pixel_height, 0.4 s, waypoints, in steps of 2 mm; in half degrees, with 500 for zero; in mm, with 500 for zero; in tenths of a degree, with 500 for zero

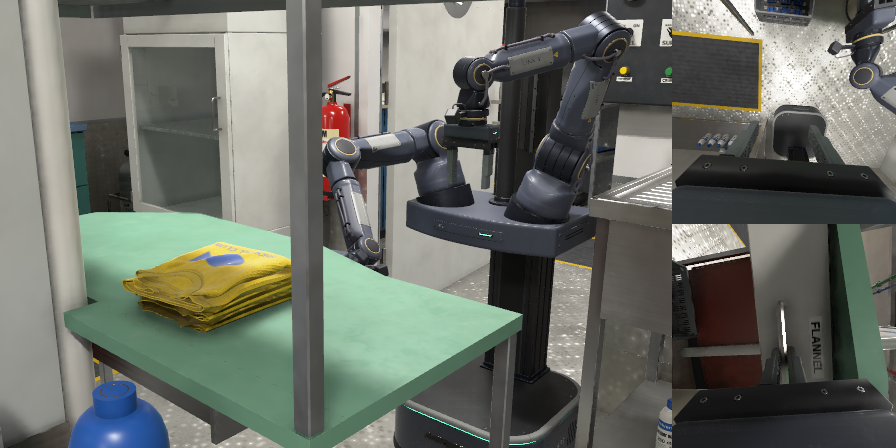R -45 509 1338, -48 13 -87, -9 -99 -10, 10. L 283 287 1448, 0 100 1, -74 0 67, 71. Base. Camera 1267, 0 26 97, 100 0 0

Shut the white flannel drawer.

R314296379500500500512 L468179490 B500500500
